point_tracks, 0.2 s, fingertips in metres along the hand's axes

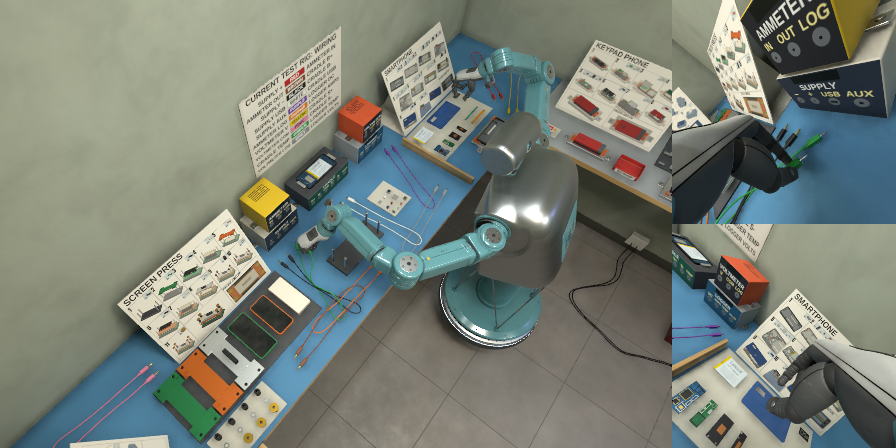R 486 -503 1791, -1 56 83, -83 -47 31, 11, tips 15 28 124, 15 65 125, 6 44 75. L -95 91 1633, -1 50 87, 91 -35 21, 0, tips 15 -37 124, 16 -57 126, 7 -44 64. Base. Camera 1474, -1 -53 -85
0: (467.2, 68.4, 1.692)
1: (463.1, 95.8, 1.786)
2: (455.9, 92.7, 1.796)
3 thumb: (0.015, 0.028, 0.124)
4 index: (0.015, 0.065, 0.125)
5 middle: (0.006, 0.044, 0.075)
10: (306.7, 232.4, 1.529)
11: (310.9, 247.7, 1.635)
12: (305.7, 249.7, 1.631)
13 thumb: (0.015, -0.037, 0.124)
14 index: (0.016, -0.057, 0.126)
15 middle: (0.007, -0.044, 0.064)
base: (0.000, 0.000, 0.000)

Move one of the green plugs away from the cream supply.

0: (467.2, 68.5, 1.692)
1: (463.1, 95.8, 1.786)
2: (455.8, 92.7, 1.796)
4 index: (0.014, 0.065, 0.126)
10: (308.8, 238.8, 1.529)
11: (312.7, 253.7, 1.635)
12: (307.7, 256.0, 1.630)
13 thumb: (0.017, -0.054, 0.117)
14 index: (0.019, -0.040, 0.119)
15 middle: (0.006, -0.044, 0.063)
